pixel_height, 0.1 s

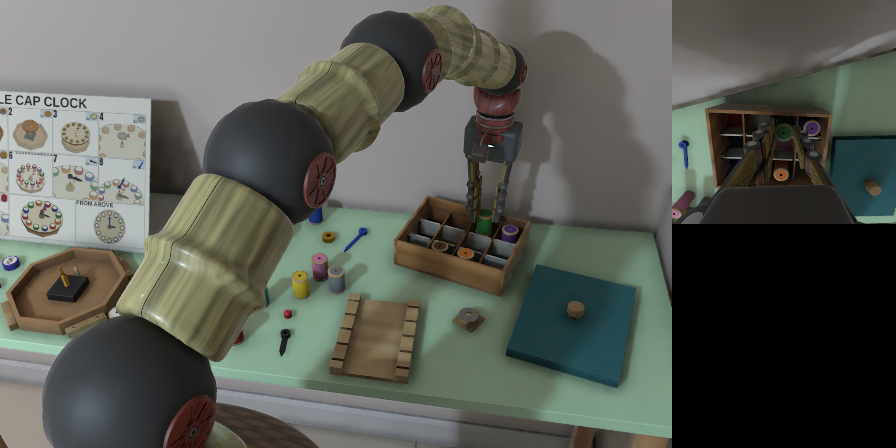R 239 760 1020, 0 100 -1, 91 0 -40, 28. Base. Camera 843, -3 61 79, 100 5 0

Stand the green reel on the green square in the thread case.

R484216065500500500473
